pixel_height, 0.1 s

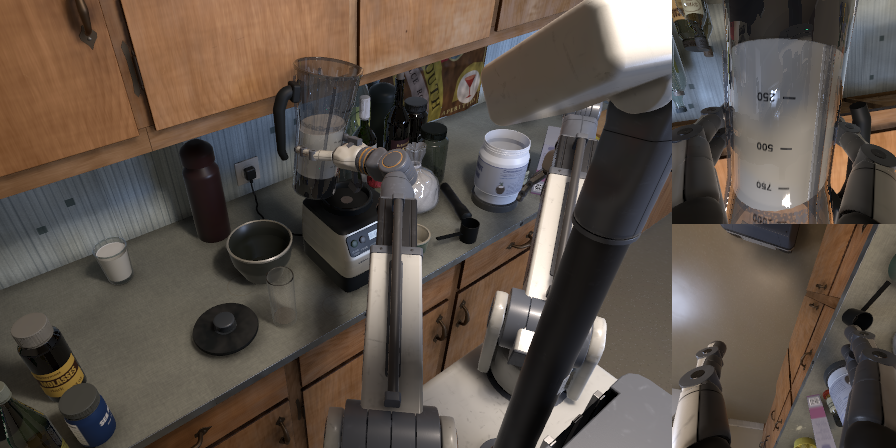R 509 710 955, 0 100 0, -80 0 60, 126, tips 0 -75 146, 12 74 147, -12 74 147. L -47 574 1015, -66 17 73, -75 -18 -64, 101, tips 0 59 146, 12 -59 147, -12 -59 147. Camera 944, -1 62 78, 100 2 0

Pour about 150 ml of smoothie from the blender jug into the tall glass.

R552203234500500500500 L303149368494510514485t500473500i500523501m500523501
